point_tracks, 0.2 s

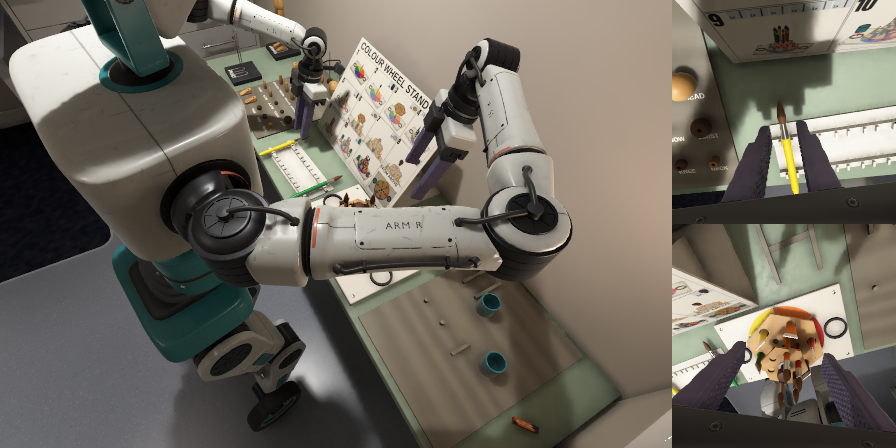R 166 -102 750, -28 55 79, -1 82 -58, 90. L -106 -290 1099, -20 65 73, 51 71 -49, 30. Base. Camera 787, 2 -58 -82
0: (444.2, 131.3, 0.656)
1: (411.3, 155.7, 0.782)
2: (417.6, 194.6, 0.719)
10: (306.1, 92.5, 1.011)
11: (304.3, 133.2, 1.087)
12: (296.8, 123.7, 1.111)
base: (0.000, 0.000, 0.000)

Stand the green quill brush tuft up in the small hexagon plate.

0: (444.3, 131.4, 0.656)
1: (411.4, 155.8, 0.782)
2: (417.7, 194.7, 0.719)
10: (306.1, 99.0, 1.030)
11: (304.5, 138.6, 1.105)
12: (296.9, 129.2, 1.129)
